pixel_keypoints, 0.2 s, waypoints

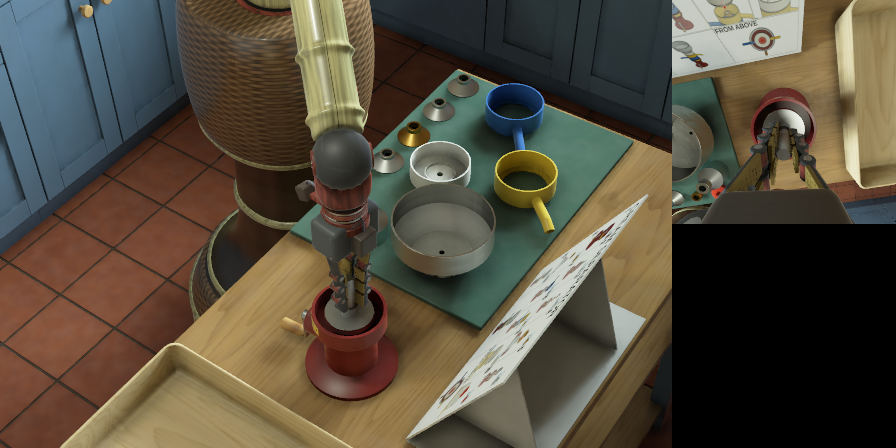R 19 107 1685, 4 70 72, -70 53 -48, 16. Camera 1444, -4 -70 -71

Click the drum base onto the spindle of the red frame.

R509520498523587501499615496
